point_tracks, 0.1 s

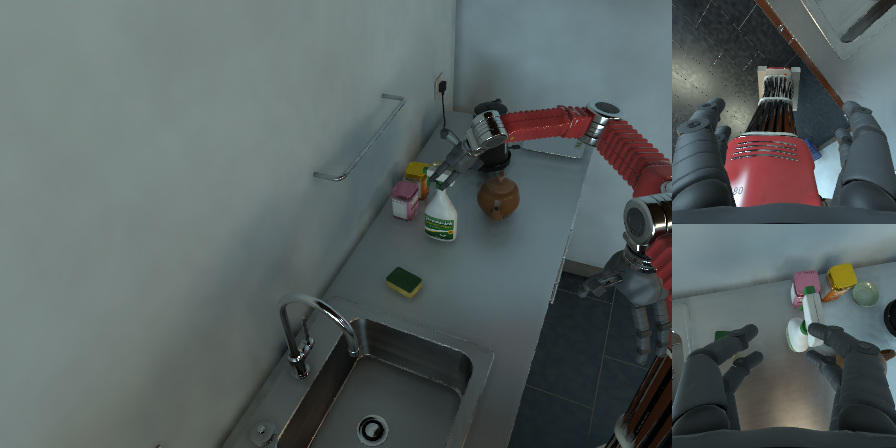R 311 -140 1444, -28 39 88, 62 -62 47, 55, tips 18 -36 147, 18 35 147, -18 35 146, -18 -35 146. L 494 165 874, 13 73 67, -29 -62 73, 126, tips 18 74 147, 18 -74 147, -18 -74 147, -18 74 147. Camera 2111, -12 -74 -67
0: (464.5, 152.9, 1.339)
1: (436.4, 181.8, 1.426)
2: (449.9, 166.7, 1.462)
3: (0.018, -0.036, 0.147)
4: (0.018, 0.035, 0.147)
5: (-0.018, 0.035, 0.146)
6: (-0.018, -0.035, 0.146)
10: (637.6, 271.8, 0.794)
11: (590.9, 288.0, 0.927)
12: (649.9, 351.7, 0.820)
13: (0.018, 0.074, 0.147)
14: (0.018, -0.074, 0.147)
15: (-0.018, -0.074, 0.147)
16: (-0.018, 0.074, 0.147)

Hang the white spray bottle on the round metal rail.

0: (469.7, 139.9, 1.372)
1: (443.5, 173.1, 1.448)
2: (453.8, 158.3, 1.492)
4: (0.018, 0.036, 0.147)
5: (-0.018, 0.035, 0.147)
6: (-0.018, -0.036, 0.146)
10: (637.7, 271.8, 0.794)
11: (591.0, 288.1, 0.928)
12: (649.9, 351.8, 0.821)
